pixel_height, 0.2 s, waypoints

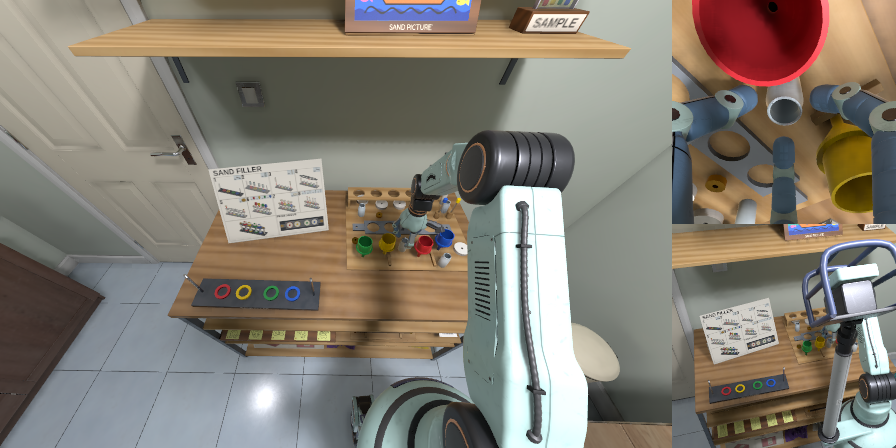R 267 686 506, 0 100 -1, -92 0 -40, 43, tips 0 -30 147, 26 15 147, -26 15 147. Base. Head 0 50. Camera 768, 0 76 64, 100 0 0

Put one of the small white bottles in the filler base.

R404240063500500500501t500500500i500500500m500500500 E499500
